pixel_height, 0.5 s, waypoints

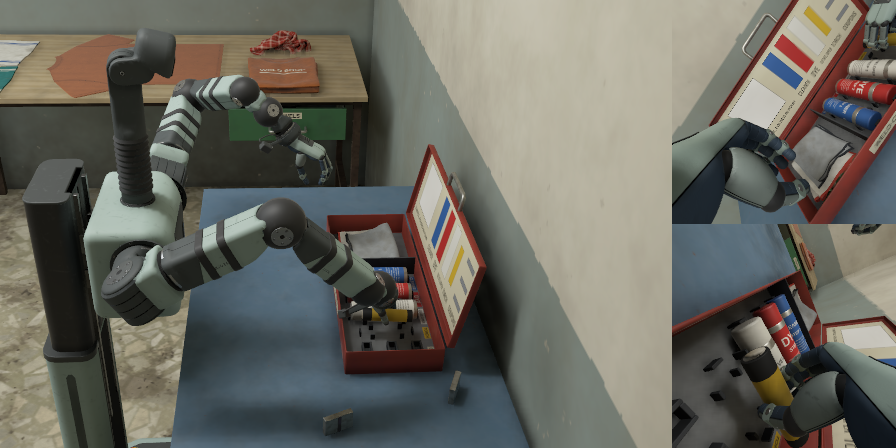R 138 1073 1395, 25 96 15, -5 -14 99, 21, tips 12 21 104, 18 54 105, 3 55 105, -10 54 102. L -29 907 1709, 9 100 -1, -99 9 9, 23, tips 13 -21 104, 18 -57 105, 3 -57 105, -11 -57 103. Base. Camera 1132, 1 52 86, 100 -3 0

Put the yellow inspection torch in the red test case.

R384319045500493498485t500524492i500487496m500491497r500495498 L313179225500500500501t500500500i500499500m500500500r500500500 B500500500
